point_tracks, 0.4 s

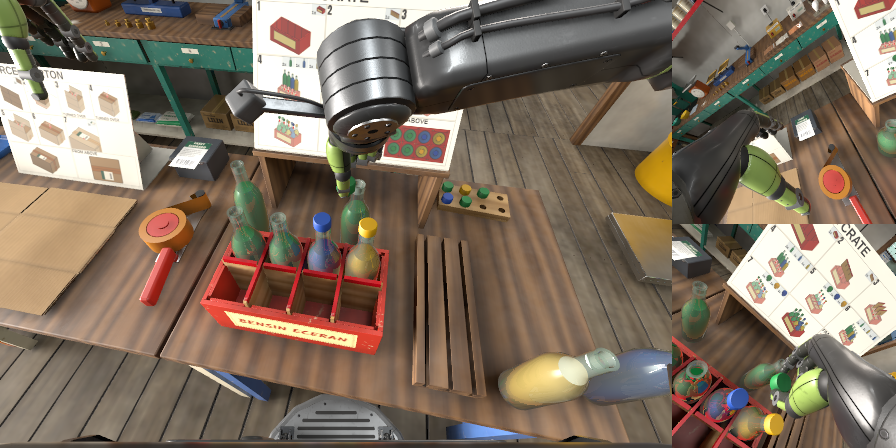R 12 -64 431, 0 62 78, 5 -78 62, 12, tips 15 29 124, 16 66 125, 7 45 63, -10 43 56, -22 42 51. L -386 -219 406, 0 62 78, 1 78 -62, 96, tips 15 12 123, 21 -106 124, 4 -106 125, -13 -107 122, -28 -104 102. Base. Head 0 52. Camera 600, 0 -62 -79
0: (345.1, 104.8, 0.337)
1: (342.7, 187.6, 0.421)
2: (343.3, 173.1, 0.440)
3: (0.015, 0.029, 0.124)
4: (0.016, 0.066, 0.125)
5: (0.007, 0.045, 0.063)
6: (-0.010, 0.043, 0.056)
7: (-0.022, 0.042, 0.051)
10: (-19.1, -46.0, 0.312)
11: (36.7, 88.9, 0.370)
12: (85.0, 52.0, 0.442)
13: (0.015, 0.012, 0.123)
14: (0.021, -0.106, 0.124)
15: (0.004, -0.106, 0.125)
16: (-0.013, -0.107, 0.122)
17: (-0.028, -0.104, 0.102)
base: (0.000, 0.000, 0.000)
head: (0.001, 0.901)

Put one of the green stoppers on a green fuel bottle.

0: (264.1, 98.9, 0.314)
1: (279.5, 184.4, 0.402)
2: (281.3, 174.6, 0.415)
3: (0.016, 0.041, 0.121)
4: (0.017, 0.055, 0.122)
7: (-0.021, 0.042, 0.051)
10: (-19.1, -46.1, 0.312)
11: (36.7, 88.8, 0.370)
12: (85.0, 51.9, 0.442)
head: (-0.001, 0.899)
